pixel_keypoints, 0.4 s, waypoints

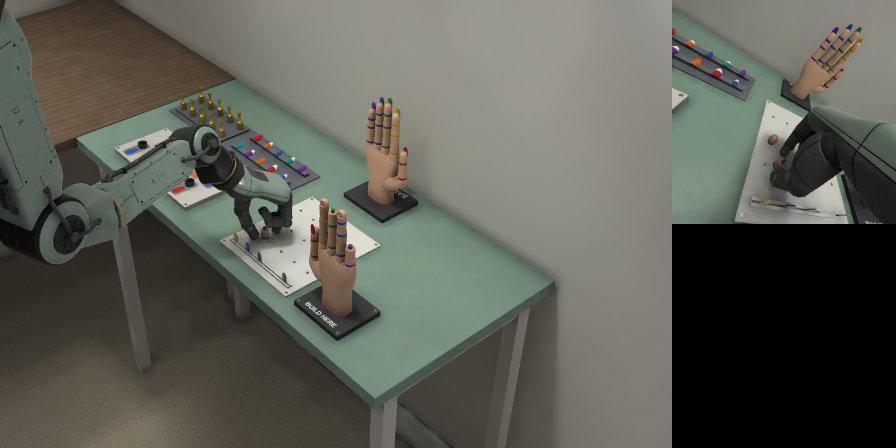R -136 9 1719, 0 79 61, 91 -25 32, 12, tips 20 34 149, 21 79 150, 8 52 90, -13 48 80. Base. Camera 1066, 0 -80 -60

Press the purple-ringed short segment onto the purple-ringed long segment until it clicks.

R426429500423508501435504499t500506500i500495500m500500500r500500500 B500500500
